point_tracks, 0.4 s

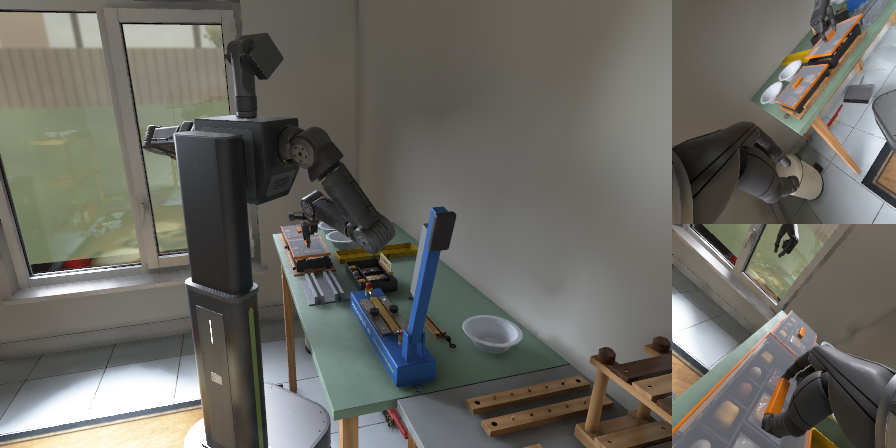R -109 67 1586, 1 95 32, -24 -31 92, 30, tips 12 10 105, 12 67 105, 5 37 53, -9 35 47, -18 35 43. L -455 -89 1903, 2 95 31, -100 1 2, 5, tips 12 -26 104, 13 -52 106, 5 -36 63, -9 -34 55, -18 -33 50. Base. Camera 652, -2 -95 -32
0: (304.7, 210.2, 1.547)
1: (307.0, 243.4, 1.563)
2: (304.6, 238.8, 1.609)
3: (0.012, 0.010, 0.105)
4: (0.012, 0.067, 0.105)
5: (0.005, 0.037, 0.053)
6: (-0.009, 0.035, 0.047)
7: (-0.018, 0.035, 0.043)
10: (230.4, 176.5, 1.866)
11: (230.1, 203.0, 1.904)
12: (235.8, 202.9, 1.903)
13: (0.012, -0.026, 0.104)
14: (0.013, -0.052, 0.106)
15: (0.005, -0.036, 0.063)
16: (-0.009, -0.034, 0.055)
17: (-0.018, -0.033, 0.050)
base: (0.000, 0.000, 0.000)

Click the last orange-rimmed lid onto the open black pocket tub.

0: (306.7, 212.6, 1.559)
1: (308.1, 245.0, 1.581)
2: (306.5, 241.8, 1.613)
3: (0.014, 0.025, 0.103)
4: (0.014, 0.051, 0.103)
5: (0.005, 0.037, 0.054)
7: (-0.018, 0.034, 0.043)
13: (0.013, -0.026, 0.104)
